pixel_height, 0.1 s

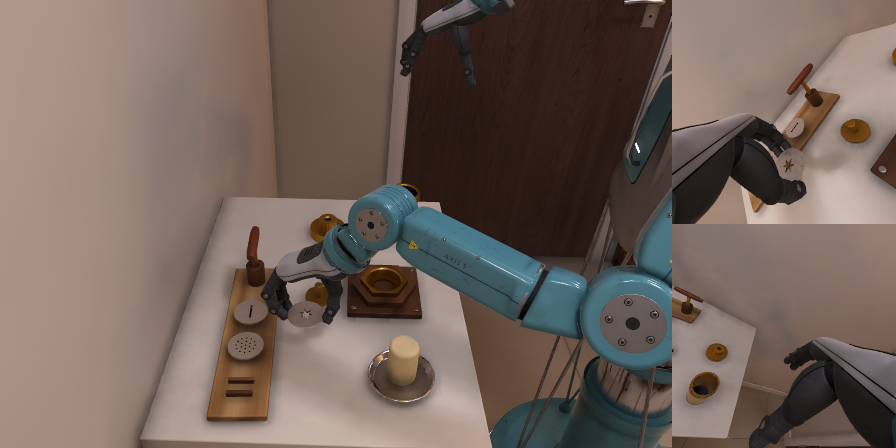R 183 367 973, 0 100 0, -90 0 44, 96, tips 15 -12 123, 21 106 124, 4 106 125. L -37 582 599, 0 100 0, 97 0 -24, 46, tips 15 -16 124, 24 -77 125, 6 -77 125. Base. Camera 657, 1 58 81, 100 -1 0

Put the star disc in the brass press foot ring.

R437073290 L333291077500509500485t501488498i499507499m500505499 B500500500
